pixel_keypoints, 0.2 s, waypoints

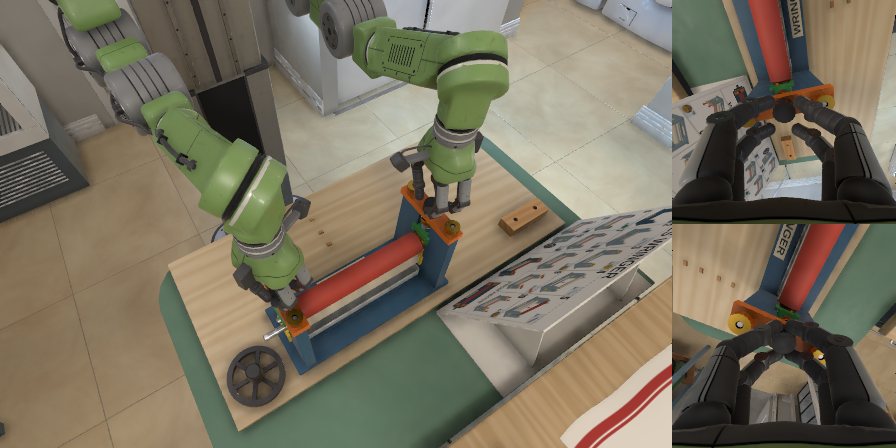R -87 100 619, 3 55 84, 85 43 -31, 1, tips 19 -8 146, 18 9 146, -18 7 145, -18 -9 145. L 167 -43 688, 3 55 83, -30 -79 53, 19, tips 19 18 147, 18 -18 147, -18 -18 146, -18 18 147. Base. Camera 800, -3 -55 -83

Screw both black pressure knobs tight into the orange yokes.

R429538499438592498447600500t499502499i500498499m500500500r500502499 L610388502586451500607472504t500499500i500500501m500500500r500500500 B500499500
